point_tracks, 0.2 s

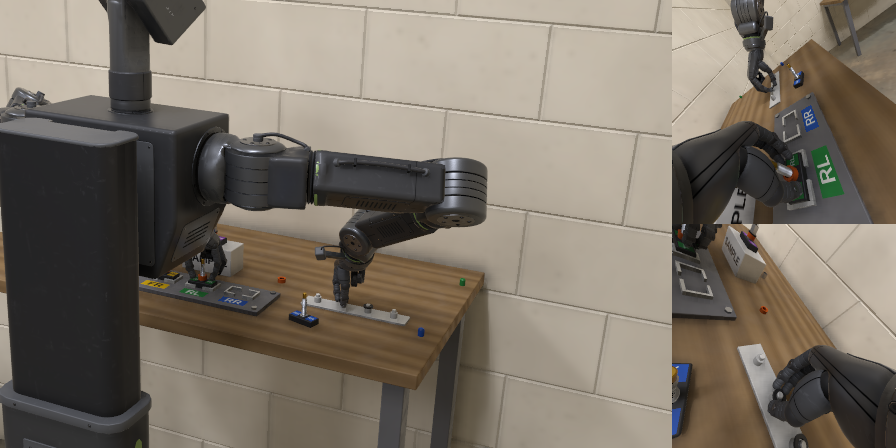R 13 149 1729, -6 95 31, -15 -32 94, 13, tips 13 25 104, 20 49 105, 5 52 106, -8 34 52, -18 33 47. L -272 102 1772, -5 95 31, -100 -6 1, 27, tips 12 -19 105, 20 -59 106, 5 -59 105, -8 -35 52, -18 -33 48. Base. Camera 1567, 5 -95 -31
0: (345.0, 241.1, 1.692)
1: (342.8, 300.9, 1.713)
2: (340.1, 294.3, 1.745)
3: (0.013, 0.025, 0.104)
4: (0.020, 0.049, 0.105)
5: (0.005, 0.052, 0.106)
6: (-0.008, 0.034, 0.052)
7: (-0.018, 0.033, 0.047)
10: (202.3, 217.1, 1.734)
11: (190.7, 272.0, 1.772)
12: (213.7, 273.3, 1.771)
13: (0.012, -0.019, 0.105)
14: (0.020, -0.059, 0.106)
15: (0.005, -0.059, 0.105)
16: (-0.008, -0.035, 0.052)
17: (-0.018, -0.033, 0.048)
base: (0.000, 0.000, 0.000)

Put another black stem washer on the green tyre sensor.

0: (345.1, 241.1, 1.692)
1: (342.3, 299.6, 1.720)
2: (340.7, 295.6, 1.738)
3: (0.013, 0.030, 0.103)
4: (0.019, 0.048, 0.105)
5: (0.005, 0.049, 0.104)
10: (202.3, 217.1, 1.734)
11: (190.7, 272.0, 1.772)
12: (213.6, 273.3, 1.771)
13: (0.013, -0.019, 0.105)
17: (-0.018, -0.033, 0.049)
